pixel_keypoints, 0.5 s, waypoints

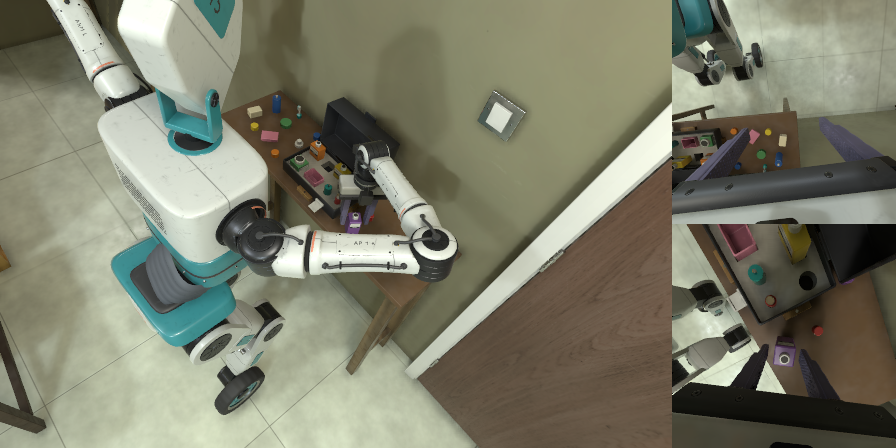R 53 -14 1153, -14 57 81, 99 -1 17, 57. L -369 -478 1160, -14 57 81, -69 -64 33, 128. Base. Camera 980, 14 -57 -81

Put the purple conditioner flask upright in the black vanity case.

R525452500514491504521491496 B500500500
